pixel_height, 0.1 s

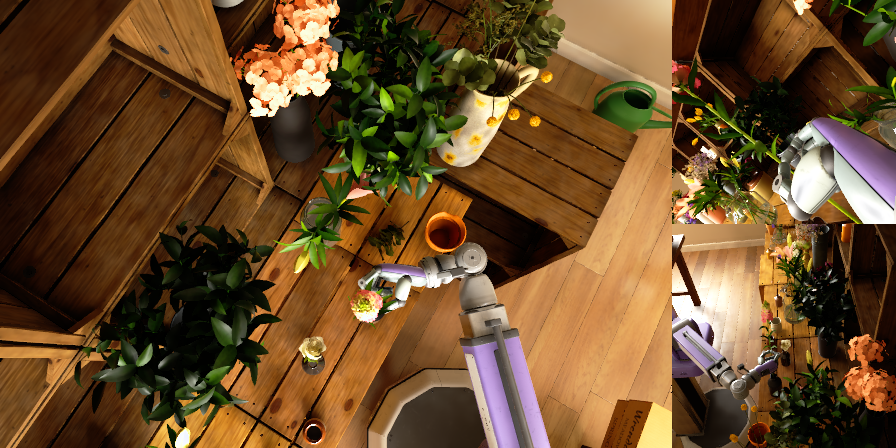R 70 1038 107, -58 4 -81, -81 -5 58, 0, tips 18 41 103, 20 53 103, 7 33 70, -8 29 64, -17 31 56. Camera 1344, 1 97 26, 100 -1 0

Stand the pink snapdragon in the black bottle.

R368307284500500500500t503520484i505481483m500500500r500500499l501500501
